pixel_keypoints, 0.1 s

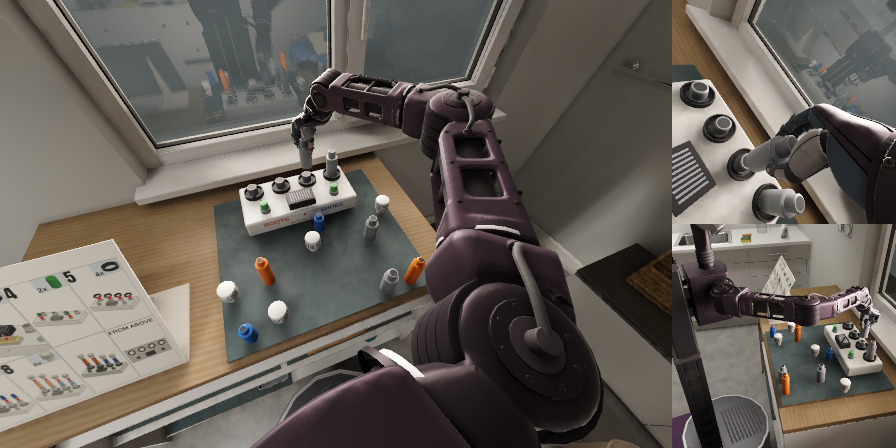R -87 -216 667, 0 62 79, -65 -60 47, 28, tips 12 17 104, 20 59 105, 5 58 105, -9 35 47, -18 35 43. Base. Head -37 51. Camera 594, 0 -61 -79

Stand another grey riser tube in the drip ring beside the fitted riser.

R462331527471397530464390519t502524493i498487497m500489496r500500500l500500500 B500500500
